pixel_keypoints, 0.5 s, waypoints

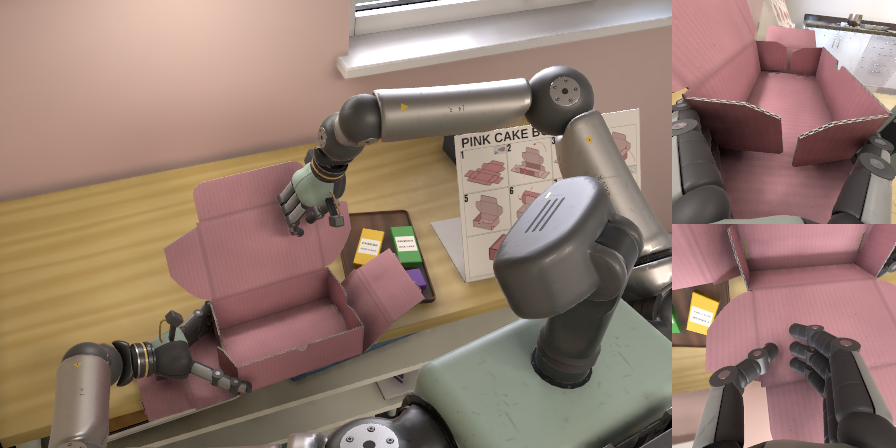R -59 -11 1310, -30 55 78, -88 17 -45, 12, tips 0 -16 145, 23 15 146, 0 14 147, -23 13 146. L -188 220 1288, 87 -6 49, 42 61 -67, 126, tips 0 94 133, 23 -95 135, 0 -87 140, -23 -85 142. Base. Camera 1920, 3 -75 -67

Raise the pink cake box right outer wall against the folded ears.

R481428512472483512454488510t500500500i500500500m500500500r500504501 L330695500409727500384639500t500496503i499511507m500504502r500501501 B500500500
